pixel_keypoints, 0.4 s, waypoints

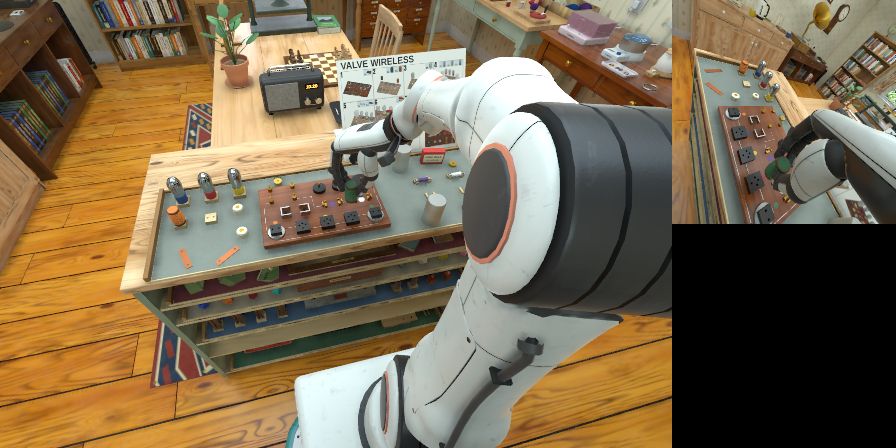R 40 -92 762, -1 63 78, -80 -48 37, 21, tips 21 46 177, 34 89 179, 9 87 178, -14 61 79, -31 60 72. Base. Camera 673, 0 -63 -77

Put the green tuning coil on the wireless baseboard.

R547392524546454523538448516t503522493i498487496m500490496r499500500l501500500 B500500500
